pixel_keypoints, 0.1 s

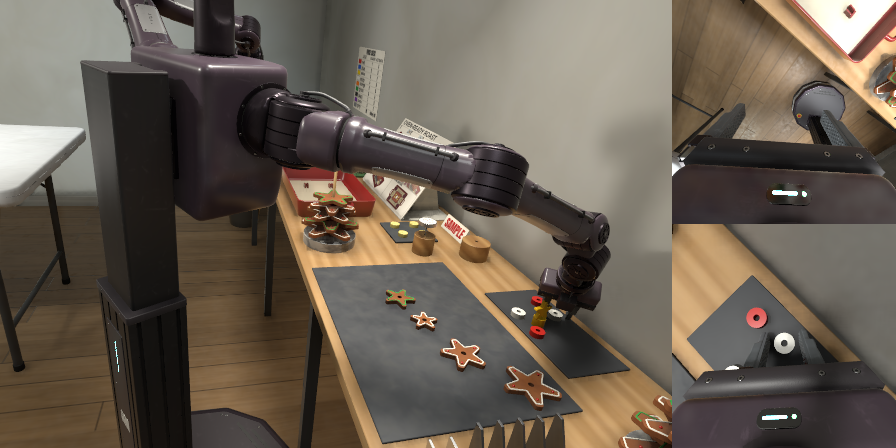R 506 197 997, 12 62 77, 90 26 -35, 42. L -279 -300 1354, -10 91 40, 72 35 -60, 110. Base. Camera 555, 10 -91 -40

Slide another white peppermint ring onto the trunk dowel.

R733587500 L411296500423362500398349500 B500500500
